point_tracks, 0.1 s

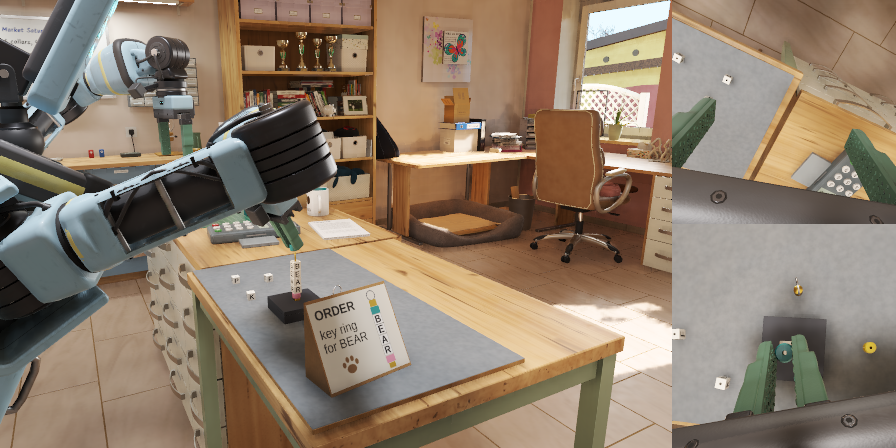R -83 34 971, 37 75 54, 69 17 -71, 15. L -358 -163 1141, 1 97 25, -64 -18 74, 110. Base. Camera 425, -1 -97 -25
0: (263.3, 191.1, 0.906)
1: (285.9, 238.8, 0.984)
2: (297.3, 242.3, 0.959)
10: (170.7, 95.3, 1.112)
11: (164.2, 148.3, 1.189)
12: (187.9, 152.6, 1.093)
base: (0.000, 0.000, 0.000)

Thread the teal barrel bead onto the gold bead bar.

0: (264.6, 193.2, 0.909)
1: (288.0, 240.9, 0.984)
2: (297.6, 243.8, 0.963)
10: (170.6, 95.2, 1.111)
11: (164.1, 148.2, 1.189)
12: (187.8, 152.5, 1.092)
